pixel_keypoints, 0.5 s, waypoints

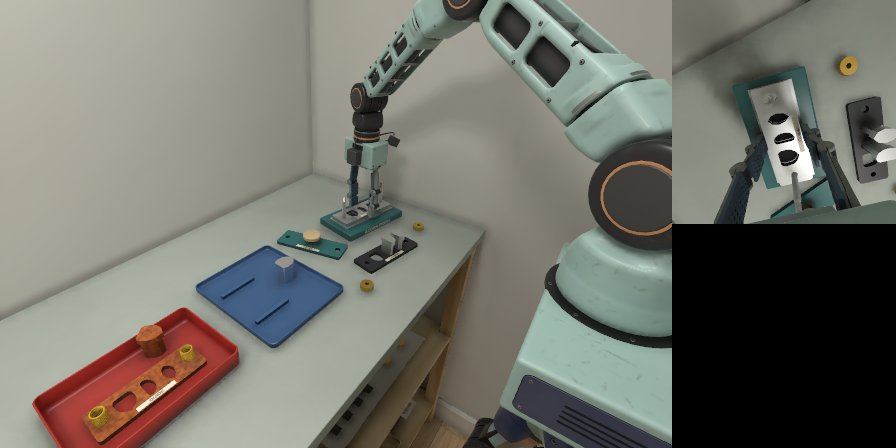R 71 -50 985, -2 86 51, 67 39 -64, 57. Base. Camera 514, 1 -86 -52

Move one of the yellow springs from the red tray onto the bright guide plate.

R528409501514463504538481496 B500500500
